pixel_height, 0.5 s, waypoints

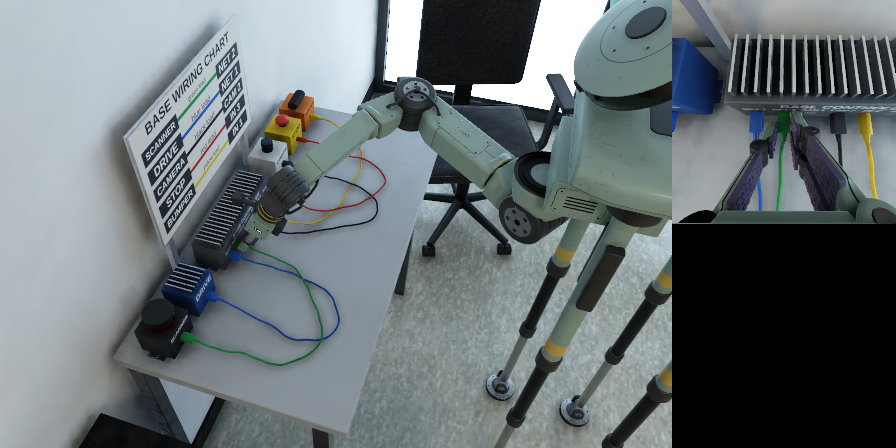R -215 1045 889, -47 87 15, 30 0 95, 16. Base. Camera 1093, 0 74 67, 100 0 0

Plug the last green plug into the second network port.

R246240049500500500515 B500501500
